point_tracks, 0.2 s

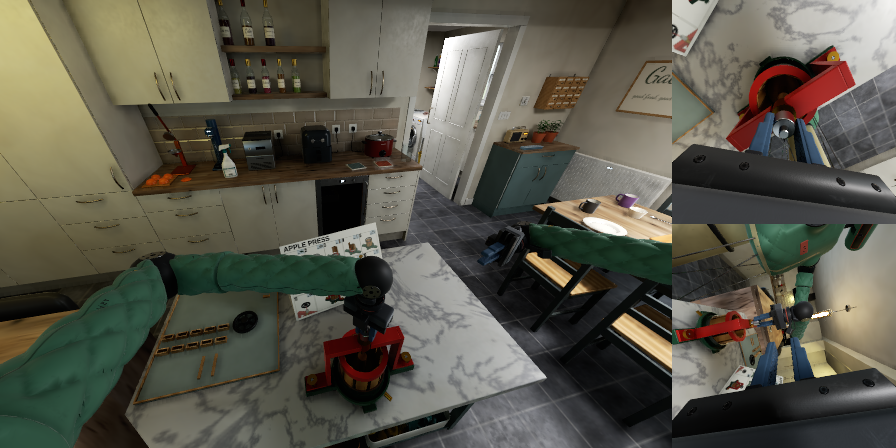R 421 94 651, -87 28 -41, 0 -83 -56, 20. L 77 284 606, 1 83 56, 82 32 -48, 29. Base. Camera 824, 0 -83 -56
0: (507.9, 243.0, 0.700)
1: (481.6, 261.5, 0.662)
2: (486.7, 251.1, 0.640)
10: (367.7, 302.1, 0.538)
11: (372.6, 336.1, 0.594)
12: (356.4, 326.0, 0.618)
base: (0.000, 0.000, 0.000)

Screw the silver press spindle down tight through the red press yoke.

0: (507.8, 242.9, 0.700)
1: (481.5, 261.5, 0.662)
2: (486.6, 251.0, 0.640)
10: (367.3, 302.5, 0.539)
11: (366.0, 334.7, 0.599)
12: (362.0, 328.2, 0.614)
